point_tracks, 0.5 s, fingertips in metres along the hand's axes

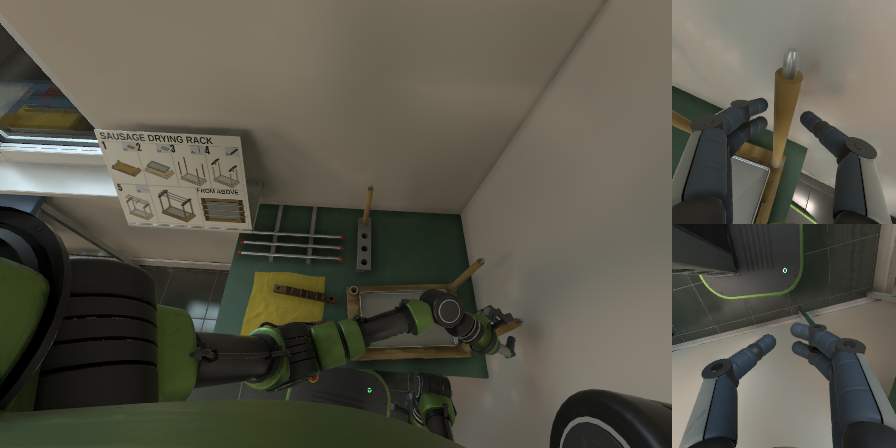R 231 577 908, 1 44 90, 20 -88 43, 16, tips 0 -18 145, 12 16 146, -12 16 146. L 429 269 750, 79 12 60, 28 80 -53, 36, tips 0 27 145, 12 -26 146, -12 -26 147. Base. Camera 1825, 0 -51 -86
0: (419.2, 415.6, 0.800)
1: (409.2, 416.8, 0.900)
2: (410.2, 403.3, 0.915)
3 thumb: (0.000, -0.018, 0.145)
4 index: (0.012, 0.016, 0.146)
5 middle: (-0.012, 0.016, 0.146)
10: (479.5, 333.3, 0.678)
11: (509.5, 339.4, 0.735)
12: (496.8, 317.8, 0.765)
13 thumb: (0.000, 0.027, 0.145)
14 index: (0.012, -0.026, 0.146)
15 middle: (-0.012, -0.026, 0.147)
base: (0.000, 0.000, 0.000)

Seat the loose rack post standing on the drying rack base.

0: (419.0, 415.6, 0.800)
1: (409.1, 416.8, 0.900)
2: (410.2, 403.4, 0.915)
4 index: (0.012, 0.015, 0.146)
5 middle: (-0.012, 0.015, 0.146)
10: (479.4, 333.3, 0.678)
11: (508.0, 336.9, 0.738)
12: (498.1, 320.2, 0.761)
13 thumb: (0.000, 0.020, 0.145)
14 index: (0.012, -0.018, 0.147)
15 middle: (-0.012, -0.018, 0.147)
